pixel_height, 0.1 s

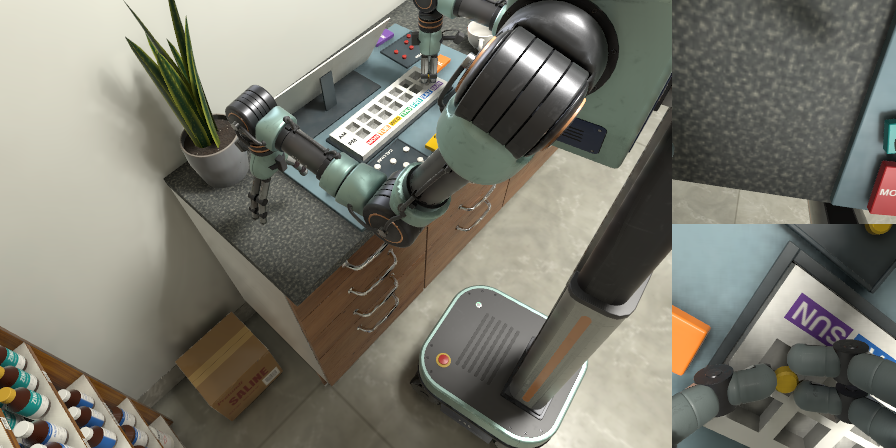R 142 868 1058, 0 100 -5, -12 -5 -99, 7, tips 0 -13 129, 12 10 129, -12 12 131. L -221 794 638, 0 100 0, 61 0 79, 126, tips 0 75 145, 12 -74 147, -12 -74 147. Base. Camera 918, -11 82 56, 99 13 0

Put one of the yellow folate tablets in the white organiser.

R427078044500500500497t500502499i500500500m500498499 L280192124
